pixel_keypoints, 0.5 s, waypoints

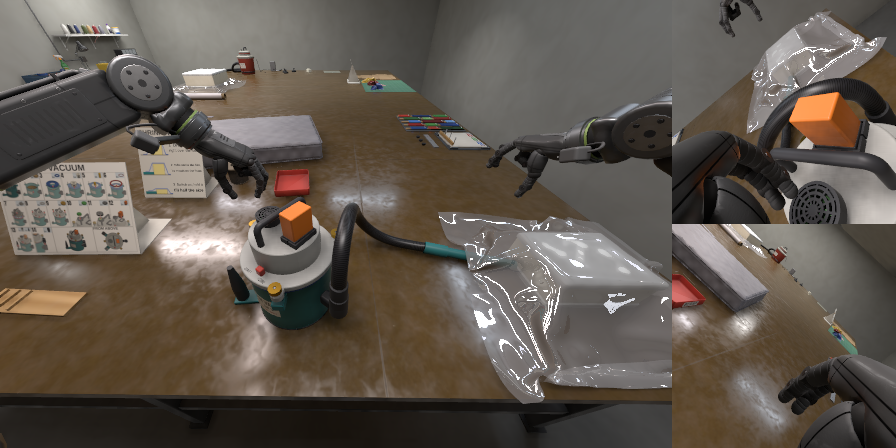R 345 -95 453, -5 57 82, -19 -81 55, 72, tips 13 -3 104, 20 81 105, 5 81 105, -9 34 56, -18 33 50. L -177 -62 439, 0 76 65, -97 15 -18, 31, tips 13 -17 104, 20 -61 105, 6 -61 105, -8 -34 55, -18 -32 50. Base. Head 0 40. Camera 573, 0 -76 -65

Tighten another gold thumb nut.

R719345501684455497654404504i500500500m500500500r500500499l500500499 L404415225410520288439520268t501500500i500499500m499500500r500500500l501500499 B500500500
